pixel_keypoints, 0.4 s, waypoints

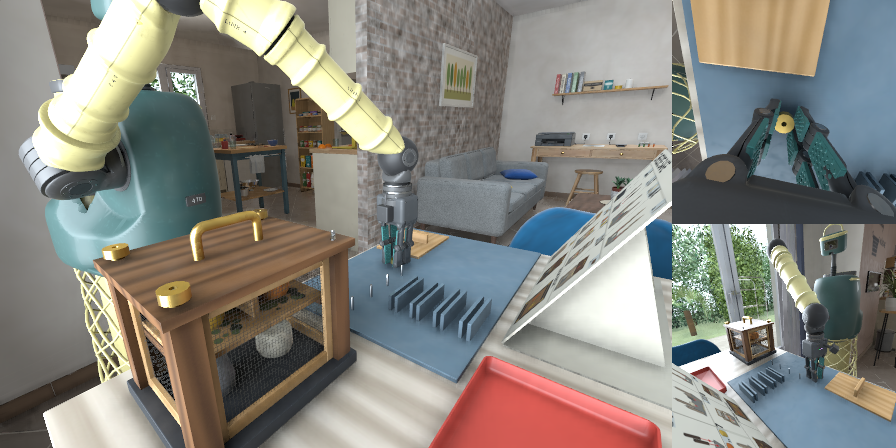R 143 75 757, 4 96 29, 62 20 -76, 21. Base. Camera 328, -3 -96 -29

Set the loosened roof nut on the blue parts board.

R561473501550542508569552493 B500500500
